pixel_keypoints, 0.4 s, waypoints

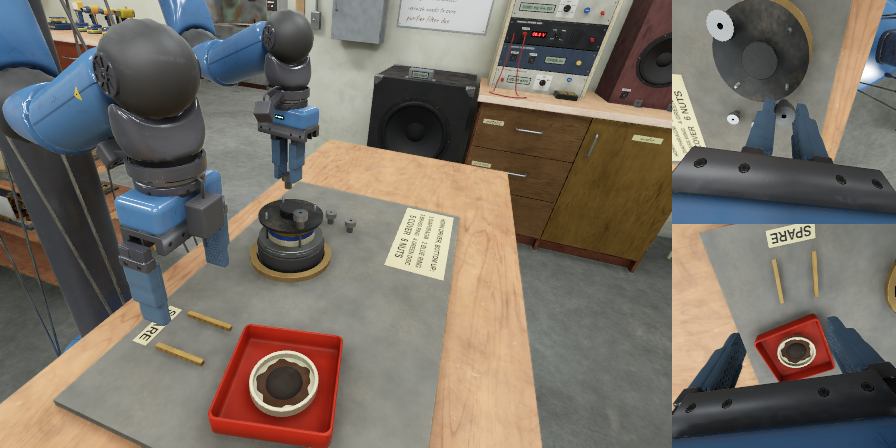R -167 64 414, -7 85 52, 33 -47 81, 94. L -88 -94 670, -7 85 53, -88 -30 37, 23. Base. Camera 1287, 7 -85 -52

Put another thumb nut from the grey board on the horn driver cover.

R336441500316633500383543500 L429338403425446395437444428 B500500500
